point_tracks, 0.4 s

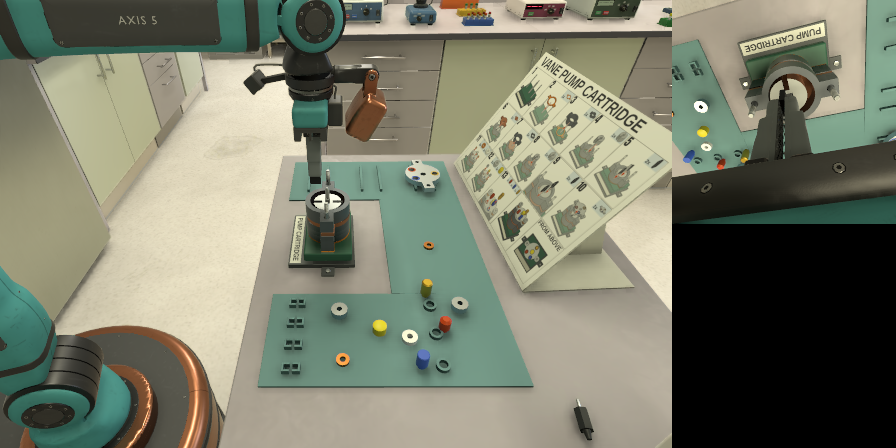R -34 -93 647, 1 78 63, 1 -63 78, 4. Camera 496, -1 -78 -63
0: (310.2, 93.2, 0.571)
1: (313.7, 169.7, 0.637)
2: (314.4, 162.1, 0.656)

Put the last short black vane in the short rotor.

0: (310.8, 97.3, 0.577)
1: (314.1, 172.1, 0.645)
2: (314.6, 165.7, 0.660)
